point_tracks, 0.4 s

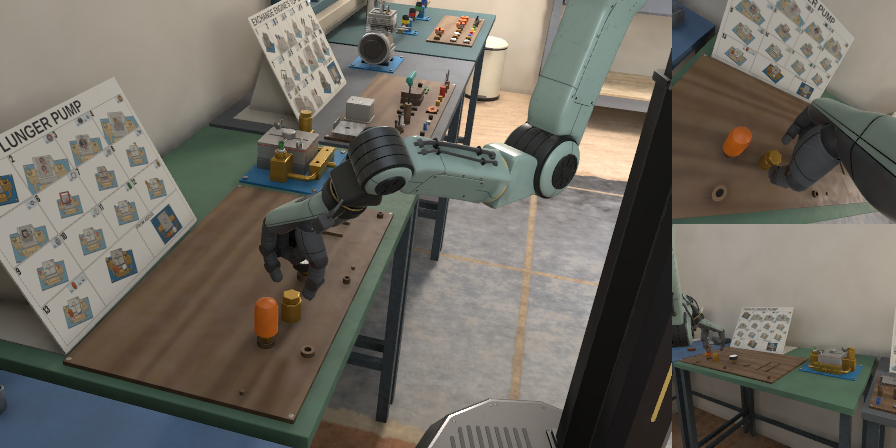R -65 84 1051, -6 87 49, -78 -35 53, 26, tips 19 25 148, 19 88 150, 8 52 90, -13 48 80. Base. Camera 1458, 6 -88 -48
0: (294.2, 208.5, 0.992)
1: (303.4, 285.4, 1.038)
2: (280.3, 273.3, 1.063)
3: (0.019, 0.025, 0.148)
4: (0.019, 0.088, 0.150)
5: (0.008, 0.052, 0.090)
6: (-0.013, 0.048, 0.080)
base: (0.000, 0.000, 0.000)

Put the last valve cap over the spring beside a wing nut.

0: (293.9, 211.9, 0.997)
1: (302.9, 288.5, 1.042)
2: (280.0, 276.6, 1.066)
3: (0.020, 0.025, 0.148)
4: (0.019, 0.089, 0.149)
5: (0.008, 0.053, 0.089)
6: (-0.013, 0.049, 0.079)
